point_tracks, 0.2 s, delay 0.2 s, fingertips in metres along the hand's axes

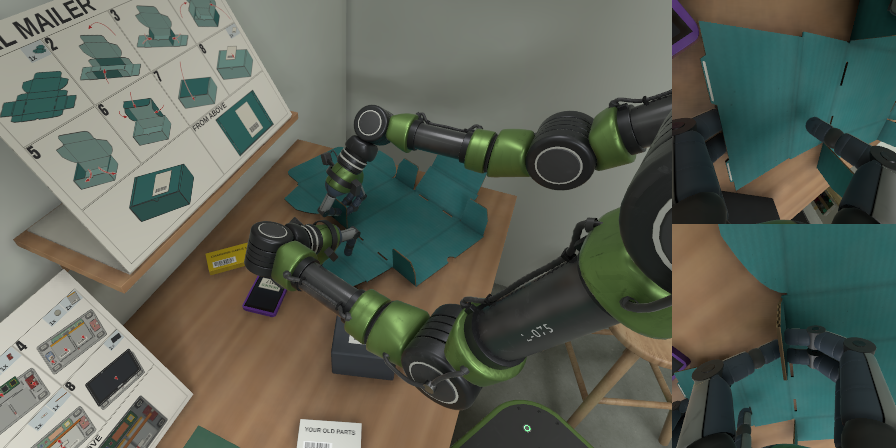R 11 -25 1028, -7 63 77, 78 -45 43, 0, tips 0 -8 129, 12 8 130, -12 8 130. L 7 85 945, 32 41 85, 71 -70 7, 43, tips 0 31 130, 12 -29 131, -12 -29 131. Camera 740, -1 -71 -70
0: (343.8, 175.6, 0.935)
1: (336.2, 214.2, 1.024)
2: (342.9, 210.5, 1.032)
3 thumb: (0.000, -0.008, 0.129)
4 index: (0.012, 0.008, 0.130)
5 middle: (-0.012, 0.008, 0.130)
10: (318.6, 241.6, 0.843)
11: (348.6, 252.4, 0.947)
12: (327.8, 272.9, 0.943)
13 thumb: (0.000, 0.031, 0.130)
14 index: (0.012, -0.029, 0.131)
15 middle: (-0.012, -0.029, 0.131)

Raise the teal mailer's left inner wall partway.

0: (343.8, 175.7, 0.935)
1: (335.1, 214.8, 1.022)
2: (343.8, 210.0, 1.034)
3 thumb: (0.000, -0.012, 0.129)
4 index: (0.012, 0.013, 0.130)
5 middle: (-0.012, 0.012, 0.131)
10: (318.6, 241.5, 0.843)
11: (348.5, 252.4, 0.947)
12: (327.8, 272.8, 0.943)
13 thumb: (0.000, 0.030, 0.130)
14 index: (0.012, -0.029, 0.130)
15 middle: (-0.012, -0.029, 0.130)
